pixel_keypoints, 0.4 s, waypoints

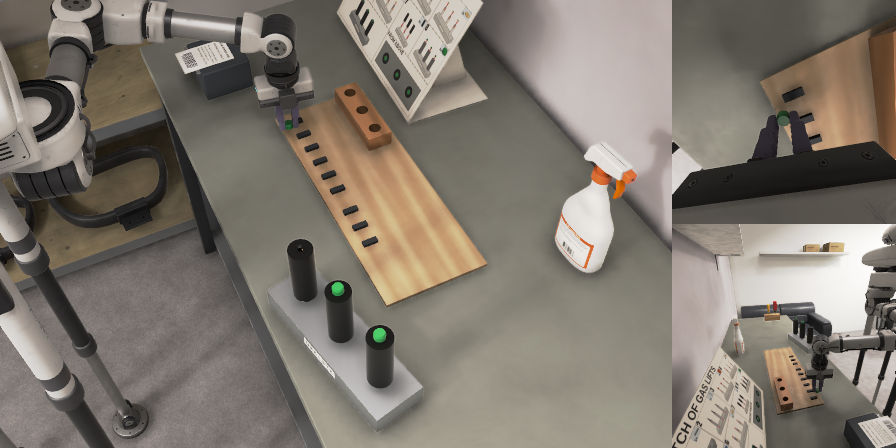R -100 -214 1677, 4 62 78, 97 -21 11, 17. Base. Camera 1209, -4 -63 -78

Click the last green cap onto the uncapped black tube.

R447292411447364416456362415 B500500500
